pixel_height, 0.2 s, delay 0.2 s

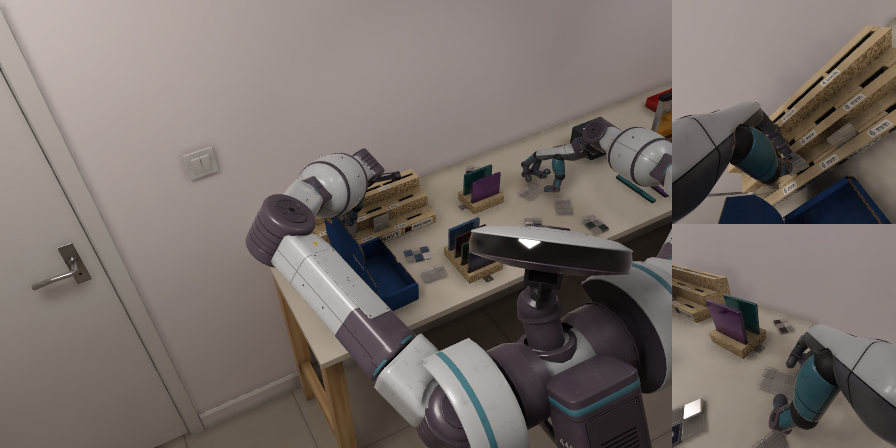R 502 1335 1561, -36 89 -28, -61 1 79, 32, tips 24 22 137, 24 94 138, 8 54 93. L -96 1236 1373, -15 97 -17, 40 -10 -91, 1, tips 22 -46 153, 30 -67 155, 5 -68 154. Base. Camera 1361, -7 67 74, 99 11 0

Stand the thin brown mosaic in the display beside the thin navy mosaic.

R535186023500500500499t499499501i500500500m500500500 L349217119501496500499t501485495i499510496m500505498 B500500500
